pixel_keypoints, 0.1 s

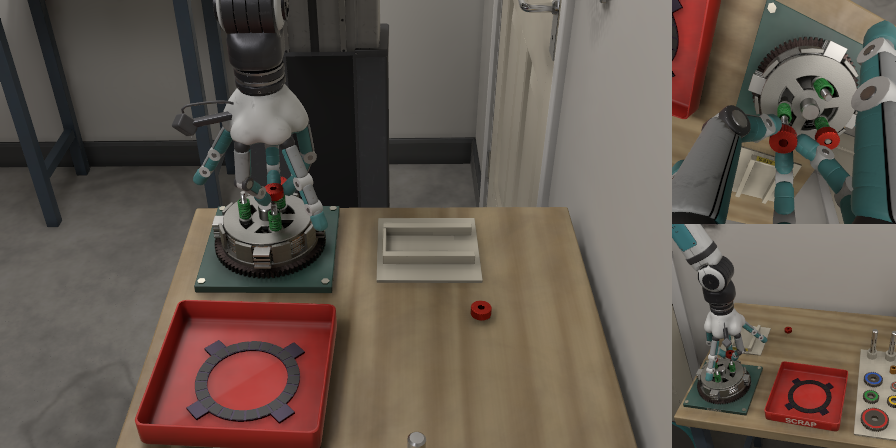R -82 -46 1059, 5 80 59, 57 -51 64, 20, tips 0 -18 146, 98 -32 141, 10 15 146, -11 15 146, -99 -32 140. Base. Camera 1562, -5 -80 -59

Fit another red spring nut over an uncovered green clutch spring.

R426325501429454505441440496t500515492i501499499m492490493r508488493l499500500 B500500500
